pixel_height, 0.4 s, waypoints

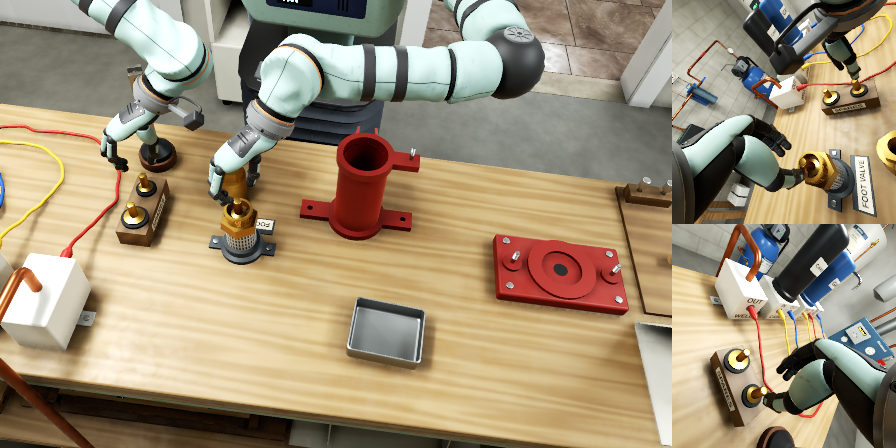R -272 692 609, 0 100 0, -95 0 -32, 29, tips 13 18 105, 18 60 105, 4 60 105. L -101 647 527, 1 100 1, 78 -1 62, 29, tips 13 -19 104, 18 -60 105, 3 -60 105. Base. Camera 803, 5 81 59, 100 -7 0

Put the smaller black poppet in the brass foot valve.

R137161111500500500501i500500500m499500500 L236201121499500501501t500500500i500500500m500500500 B500500500
